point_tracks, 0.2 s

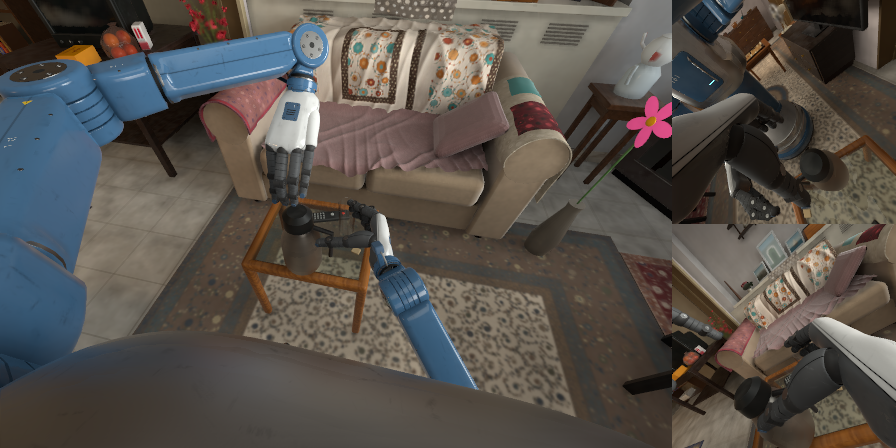R 7 -3 763, -80 -20 57, 54 -64 54, 136, tips 21 -16 175, 30 149 177, 6 149 178, -18 150 173, -40 147 146. L -115 -124 694, 0 64 77, 25 -74 62, 136, tips 21 15 175, 30 -149 177, 6 -149 178, -18 -150 173, -40 -147 146. Camera 846, 0 -65 -76
0: (375.2, 231.3, 0.695)
1: (321.5, 240.9, 0.721)
2: (351.7, 205.2, 0.806)
3: (0.021, -0.016, 0.175)
4: (0.030, 0.149, 0.177)
5: (0.006, 0.149, 0.178)
6: (-0.018, 0.150, 0.173)
7: (-0.040, 0.147, 0.146)
10: (282.9, 132.1, 0.602)
11: (299.9, 156.3, 0.742)
12: (278.4, 195.3, 0.645)
13: (0.021, 0.015, 0.175)
14: (0.030, -0.149, 0.177)
15: (0.006, -0.149, 0.178)
16: (-0.018, -0.150, 0.173)
17: (-0.040, -0.147, 0.146)

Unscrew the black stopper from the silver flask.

0: (374.4, 235.8, 0.709)
1: (321.7, 245.1, 0.735)
2: (351.3, 209.6, 0.820)
3: (0.021, -0.015, 0.175)
4: (0.030, 0.148, 0.177)
10: (283.8, 139.6, 0.616)
11: (300.4, 161.9, 0.757)
12: (279.3, 201.0, 0.660)
14: (0.030, -0.148, 0.177)
